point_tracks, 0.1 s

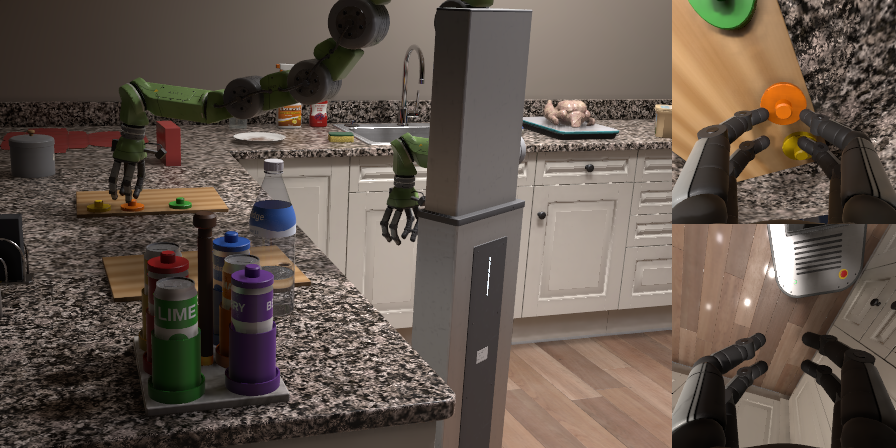R 185 38 2412, -3 96 27, -77 15 -62, 40, tips 18 -28 147, 18 28 146, -18 28 146, -18 -28 146. L -537 -77 2173, -18 94 27, -14 25 -96, 33, tips 18 25 147, 18 -25 147, -18 -25 146, -18 25 146. Base. Camera 1471, 3 -96 -26
0: (402.6, 195.2, 2.380)
1: (407.9, 234.7, 2.430)
2: (392.7, 238.0, 2.393)
3: (0.018, -0.028, 0.147)
4: (0.018, 0.028, 0.146)
5: (-0.018, 0.028, 0.146)
6: (-0.018, -0.028, 0.146)
10: (130.1, 147.2, 2.141)
11: (120.7, 195.0, 2.148)
12: (128.5, 190.5, 2.199)
13: (0.018, 0.025, 0.147)
14: (0.018, -0.025, 0.147)
15: (-0.018, -0.025, 0.146)
16: (-0.018, 0.025, 0.146)
base: (0.000, 0.000, 0.000)

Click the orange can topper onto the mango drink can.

0: (402.4, 195.1, 2.380)
1: (407.8, 234.6, 2.431)
2: (392.5, 238.0, 2.393)
10: (130.3, 152.4, 2.145)
11: (120.8, 200.0, 2.153)
12: (128.7, 195.4, 2.203)
15: (-0.018, -0.025, 0.147)
16: (-0.018, 0.024, 0.147)
